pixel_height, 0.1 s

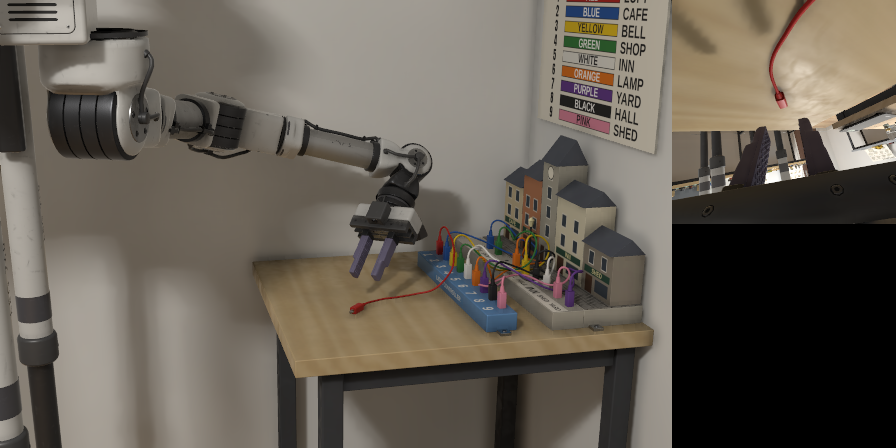R 52 455 1418, -36 69 -63, 84 -5 -54, 32. Base. Camera 517, 0 25 97, 100 0 0

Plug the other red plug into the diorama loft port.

R362282045492495511500
